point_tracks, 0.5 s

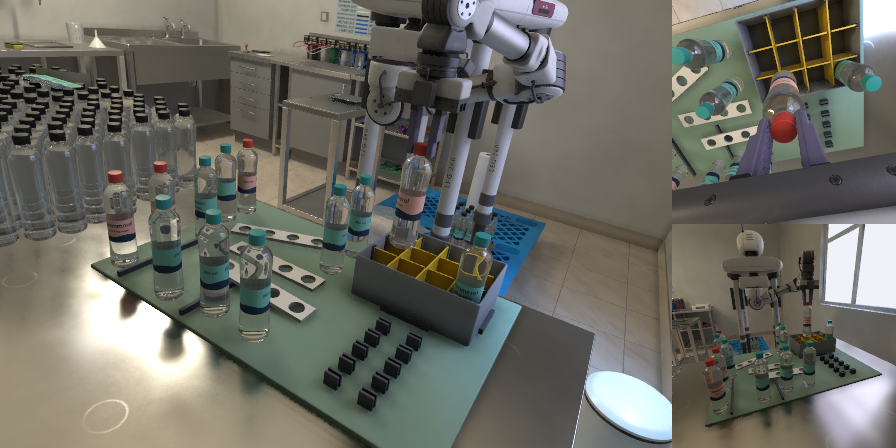R 147 -131 760, -11 90 43, 83 32 -46, 25. Base. Camera 513, 11 -90 -43
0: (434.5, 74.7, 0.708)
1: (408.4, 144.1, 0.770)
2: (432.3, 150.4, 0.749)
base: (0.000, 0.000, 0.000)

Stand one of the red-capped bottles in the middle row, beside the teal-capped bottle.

0: (509.4, 91.1, 0.688)
1: (483.8, 162.9, 0.744)
2: (495.6, 166.0, 0.735)
